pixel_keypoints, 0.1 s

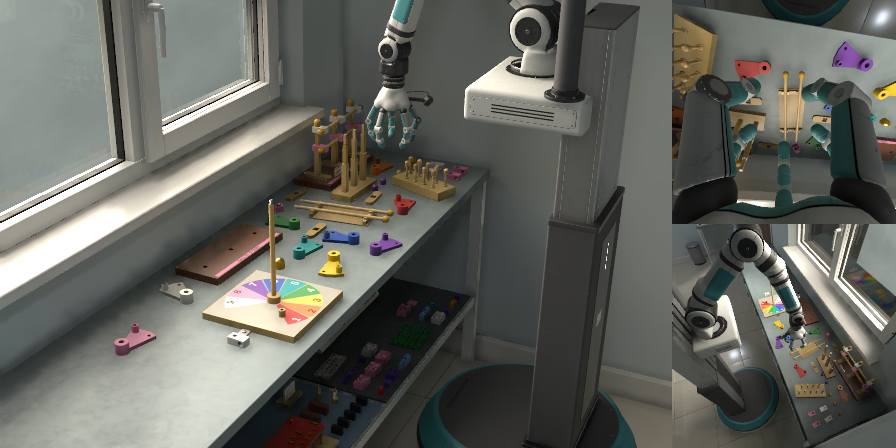R 155 -237 2686, 0 91 41, -96 11 -26, 81, tips 0 -55 147, 44 -14 147, 27 37 147, -27 37 147, -43 -14 147. Base. Camera 1865, 0 -91 -41

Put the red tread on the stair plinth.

R559309504573370503542373506t500510500i494502500m497495500r503495500l506502500 B500500500
